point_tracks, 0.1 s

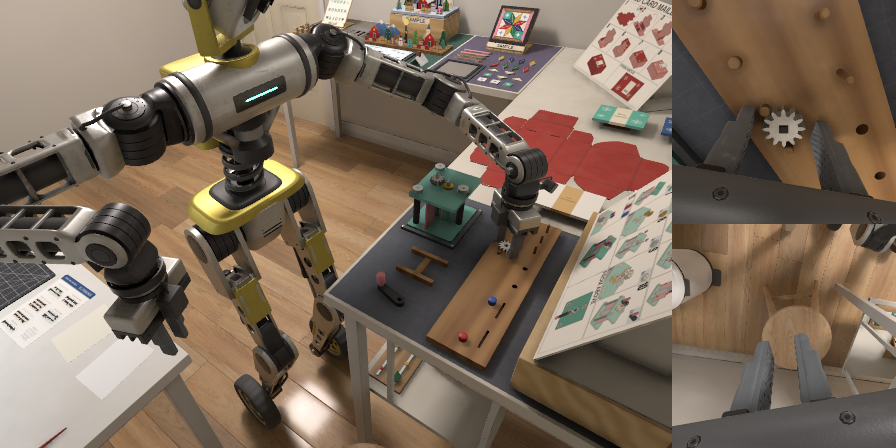R -241 171 634, 8 76 65, 26 -64 72, 20. L 384 46 957, 8 76 65, 20 62 -76, 50. Base. Camera 715, -8 -76 -65
0: (142.9, 284.6, 0.556)
1: (165.8, 349.5, 0.619)
2: (180.1, 327.0, 0.648)
10: (516.1, 201.4, 0.880)
11: (513.6, 254.1, 0.931)
12: (498.2, 233.7, 0.984)
base: (0.000, 0.000, 0.000)

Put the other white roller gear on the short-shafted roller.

0: (143.0, 284.6, 0.556)
1: (165.9, 349.5, 0.619)
2: (180.2, 327.1, 0.648)
10: (515.6, 201.2, 0.881)
11: (509.0, 247.8, 0.947)
12: (502.3, 239.0, 0.970)
